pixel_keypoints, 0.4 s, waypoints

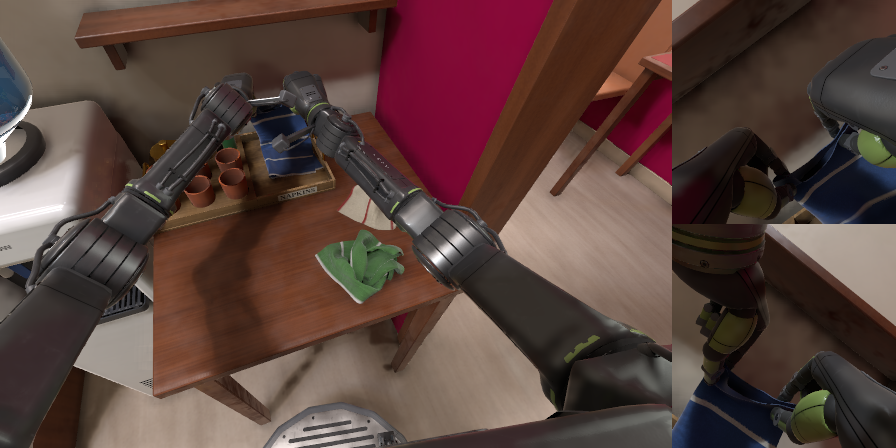R -107 -289 730, -34 -19 92, -28 -91 -30, 0, tips 16 40 124, 17 54 125, 7 45 62, -11 43 56, -22 42 51. L -193 -262 725, -4 15 99, 19 97 -14, 0, tips 15 -41 123, 17 -54 125, 6 -45 63, -10 -43 56, -22 -42 51. Base. Head -8 52. Camera 536, 0 -61 -79

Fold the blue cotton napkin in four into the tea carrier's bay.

R468322492460340497457328498t501512496i502488495m500500500r500500500l500501501 L407300495422354494421342495t501489496i501511496m500500500r499501501l500500500 B500500500 E500500
